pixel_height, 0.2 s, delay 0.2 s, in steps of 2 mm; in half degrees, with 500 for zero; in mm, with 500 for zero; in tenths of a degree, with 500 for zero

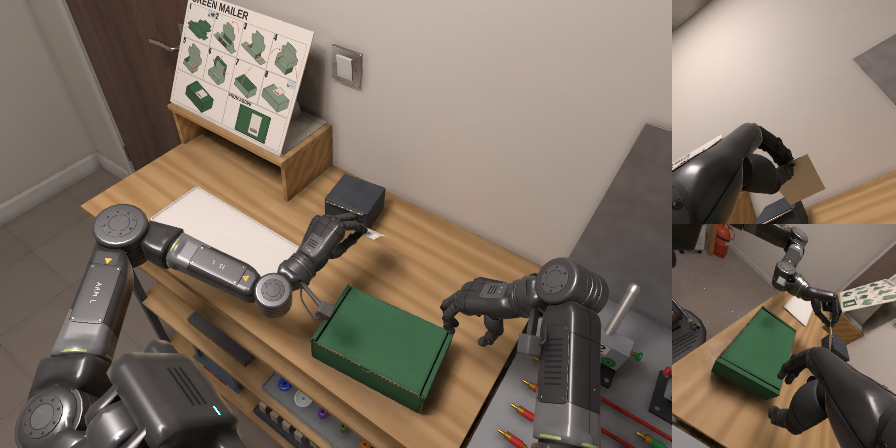R 233 722 421, 1 100 0, -83 1 55, 39, tips 15 19 125, 23 74 125, 7 74 125, -10 40 66, -21 39 59. L 46 698 640, 64 45 62, -23 88 -41, 0, tips 16 -43 123, 24 -52 125, 8 -52 125, -10 -43 56, -22 -42 51. Base. Camera 1686, 0 73 69, 100 0 0

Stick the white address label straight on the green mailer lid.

R467332482t500500499i500500499m500500500r500500500l500500500 L370263495501501500500t503474486i496514493m496516491r500500500l500500500 B500500500
